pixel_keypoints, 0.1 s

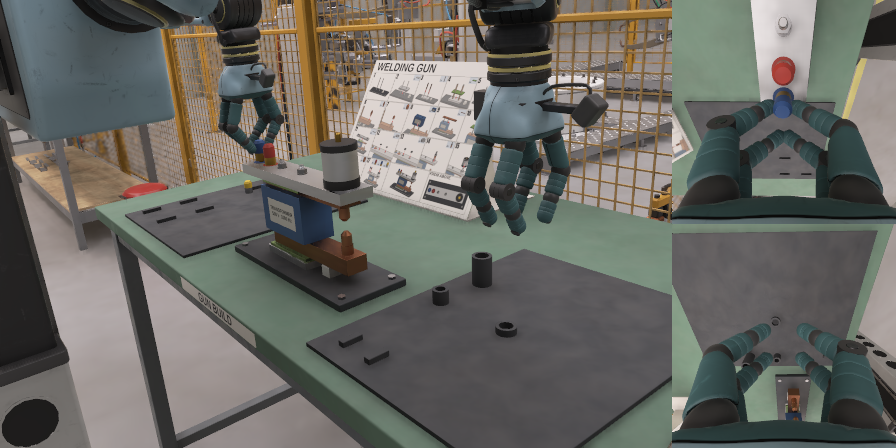R 189 -13 636, 9 94 34, -81 26 -52, 26, tips 19 -21 131, 19 21 131, -19 21 131, -19 -21 131. L -141 -137 1035, 9 94 33, -82 26 -51, 12, tips 19 13 130, 19 -15 131, -19 -5 127, -19 5 127. Base. Camera 381, -9 -94 -33

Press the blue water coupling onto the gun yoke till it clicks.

R680308501694471502663488499t500500500i500501500m500500500r500500500 L408279503413387505423383500t500481491i500531483m500520488r500480487 B500500500
